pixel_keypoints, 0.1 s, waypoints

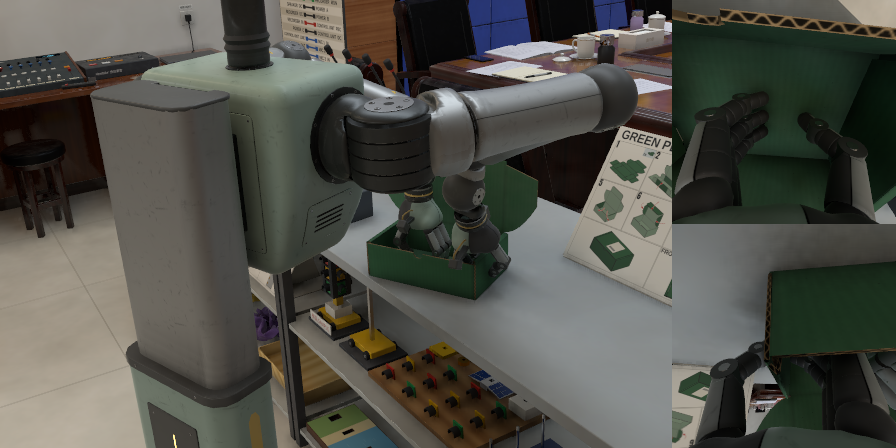R 301 92 1550, 30 66 69, -83 -17 53, 11, tips 0 -15 143, 23 15 145, 0 14 145, -23 12 145. L 185 80 1650, 9 92 38, -83 -15 54, 33, tips 0 25 144, 23 -26 146, 0 -25 146, -23 -26 146. Base. Camera 738, -7 -92 -38

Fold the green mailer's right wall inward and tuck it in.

R638508501652569502643565499t500523489i500490497m500490497r500489496 L580483503570557503594563501t500501501i500501501m500500501r500502500 B500500500
